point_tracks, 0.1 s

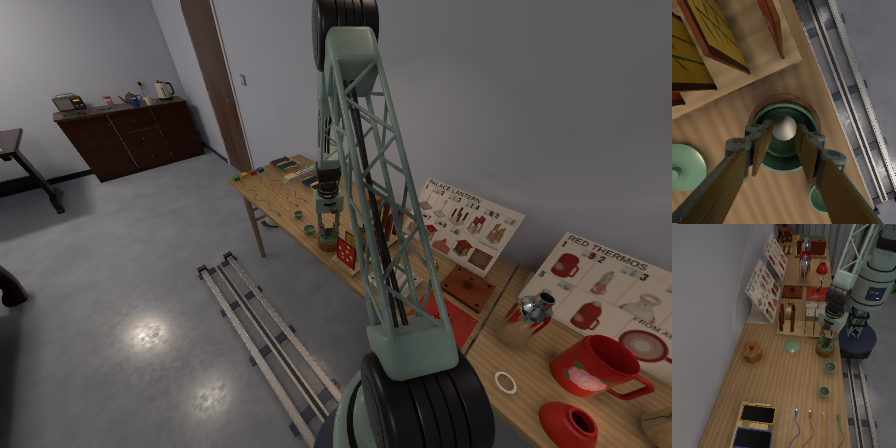R -33 54 1118, 0 77 64, -98 13 -15, 40. Camera 825, 0 -77 -64
0: (327.6, 214.4, 1.041)
1: (334.3, 233.3, 1.123)
2: (321.9, 235.0, 1.113)

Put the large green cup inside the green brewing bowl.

0: (327.6, 214.6, 1.042)
1: (333.2, 233.6, 1.123)
2: (322.9, 235.0, 1.115)
